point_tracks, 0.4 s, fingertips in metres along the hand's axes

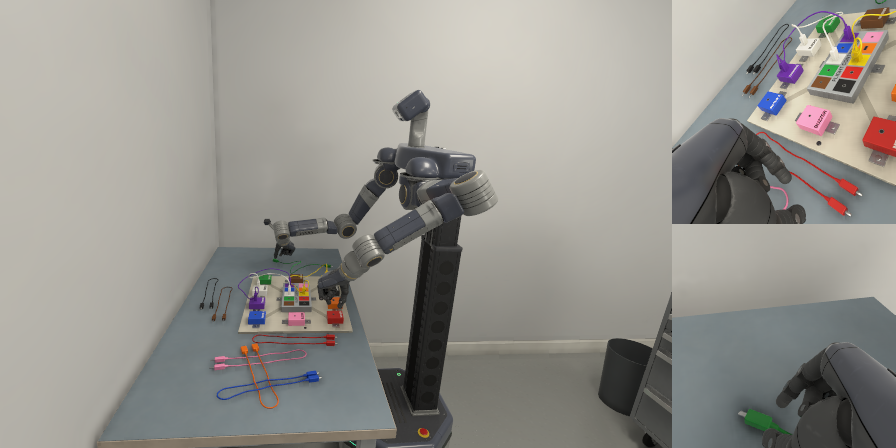R -282 153 1771, -44 76 47, 52 -21 83, 11, tips 15 28 124, 16 66 126, 6 43 74, -10 41 66, -21 39 59. L -5 236 1084, 2 92 39, 88 18 -45, 11, tips 15 -28 125, 15 -65 125, 6 -44 74, -10 -40 66, -21 -39 59. Base. Camera 1485, 5 -96 -27
0: (286.9, 235.9, 1.715)
1: (275.6, 255.1, 1.758)
2: (279.7, 253.3, 1.784)
3 thumb: (0.015, 0.028, 0.124)
4 index: (0.016, 0.066, 0.126)
5 middle: (0.006, 0.043, 0.074)
6 ring: (-0.010, 0.041, 0.066)
7 little: (-0.021, 0.039, 0.059)
10: (332.6, 266.6, 1.037)
11: (337.9, 302.9, 1.077)
12: (328.9, 300.0, 1.091)
13 thumb: (0.015, -0.028, 0.125)
14 index: (0.015, -0.065, 0.125)
15 middle: (0.006, -0.044, 0.074)
16 ring: (-0.010, -0.040, 0.066)
17 little: (-0.021, -0.039, 0.059)
base: (0.000, 0.000, 0.000)

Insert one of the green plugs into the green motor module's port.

0: (285.0, 240.8, 1.729)
1: (273.8, 259.5, 1.774)
2: (278.0, 257.8, 1.799)
3 thumb: (0.015, 0.028, 0.125)
4 index: (0.015, 0.065, 0.126)
10: (332.7, 266.6, 1.037)
11: (338.1, 302.9, 1.077)
12: (328.9, 300.0, 1.091)
13 thumb: (0.015, -0.029, 0.125)
14 index: (0.016, -0.065, 0.125)
15 middle: (0.006, -0.044, 0.075)
16 ring: (-0.010, -0.040, 0.065)
17 little: (-0.022, -0.039, 0.059)
